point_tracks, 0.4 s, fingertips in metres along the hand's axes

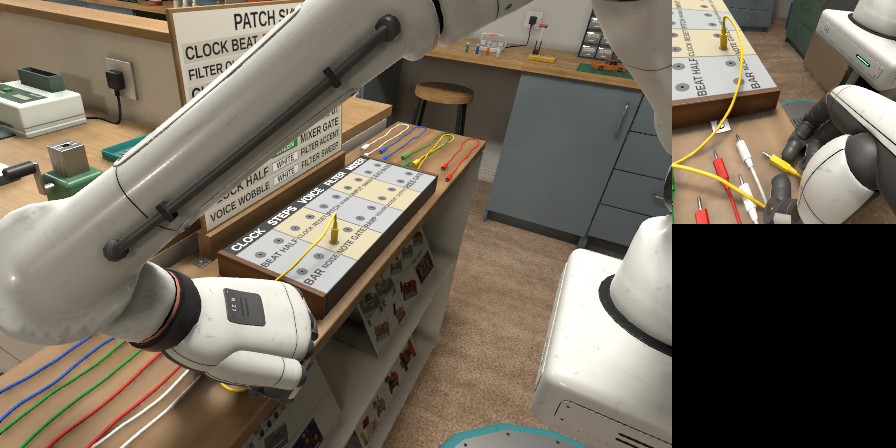R -100 163 540, -16 63 76, 95 -10 29, 7, tips 24 46 155, 25 88 157, 9 61 105, -14 56 94, -30 56 84. Base. Camera 421, 6 -86 -51
0: (254.9, 310.2, 0.449)
1: (240.5, 360.9, 0.536)
2: (263.4, 356.6, 0.544)
3 thumb: (0.024, 0.046, 0.155)
4 index: (0.025, 0.088, 0.157)
5 middle: (0.009, 0.061, 0.105)
6 ring: (-0.014, 0.056, 0.094)
7 little: (-0.030, 0.056, 0.084)
base: (0.000, 0.000, 0.000)

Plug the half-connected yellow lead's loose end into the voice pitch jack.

0: (255.5, 302.1, 0.441)
1: (240.8, 354.9, 0.528)
2: (263.9, 350.7, 0.535)
5 middle: (0.009, 0.062, 0.105)
6 ring: (-0.014, 0.057, 0.093)
7 little: (-0.030, 0.055, 0.084)
